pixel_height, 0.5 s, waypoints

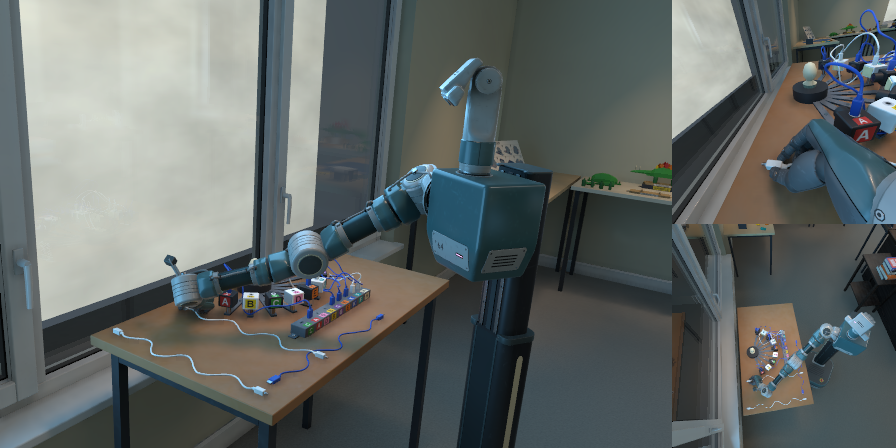R -385 701 1567, -52 72 47, 63 -6 78, 3, tips 19 32 126, 16 57 127, 6 43 74, -10 40 66, -21 39 59. Base. Camera 714, 2 26 96, 100 -7 0

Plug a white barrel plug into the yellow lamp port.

R187306008500500499497t499523491i504478490m500500495r500500495l501500496 B500500500
